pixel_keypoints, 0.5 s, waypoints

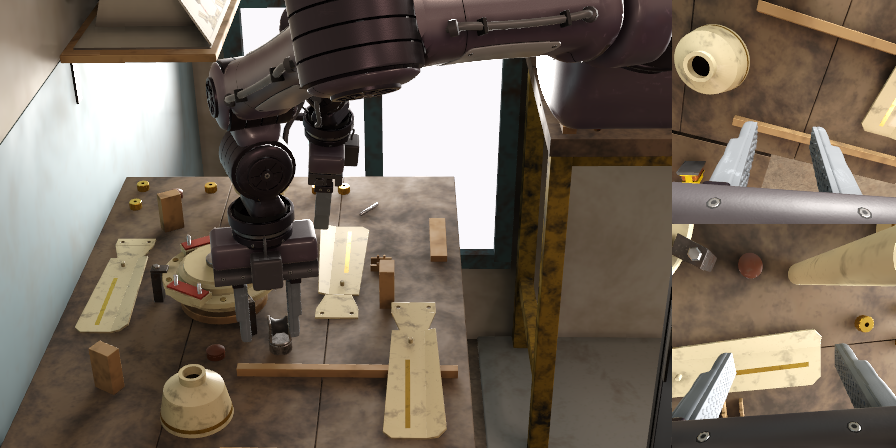R -20 -34 1604, -7 74 67, 0 -67 74, 80. L -74 114 1236, 3 86 51, 99 -10 10, 42. Base. Camera 861, -3 -86 -50

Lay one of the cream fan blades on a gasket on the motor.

R484400447512532450457489437 L426513500461646500406655500 B500500500
